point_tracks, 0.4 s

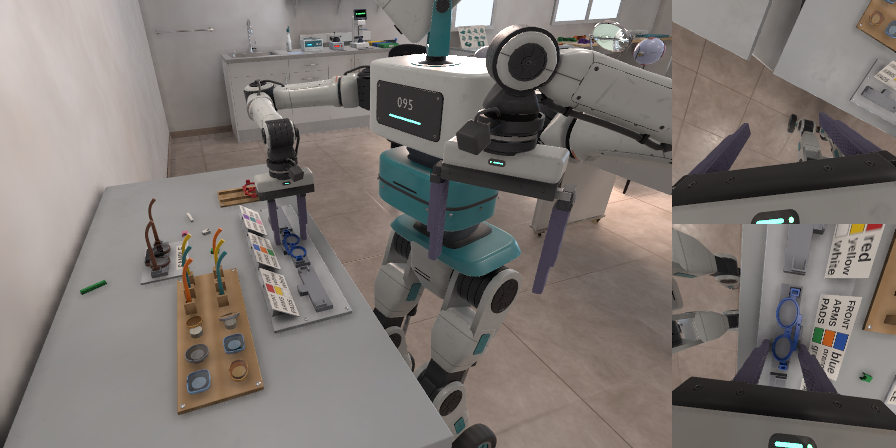R -113 31 996, 4 88 48, -94 19 -27, 54. L 200 54 542, 3 88 48, -81 -26 52, 128. Base. Camera 534, -3 -88 -48
0: (284.5, 191.2, 0.939)
1: (303.9, 232.6, 1.006)
2: (274.7, 238.6, 0.986)
10: (497.7, 180.6, 0.484)
11: (431.7, 247.4, 0.581)
12: (542.7, 281.6, 0.503)
base: (0.000, 0.000, 0.000)

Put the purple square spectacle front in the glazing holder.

0: (282.5, 178.8, 0.940)
1: (301.9, 220.9, 1.008)
2: (272.8, 226.7, 0.988)
10: (497.7, 180.4, 0.484)
11: (431.7, 247.3, 0.580)
12: (542.7, 281.5, 0.503)
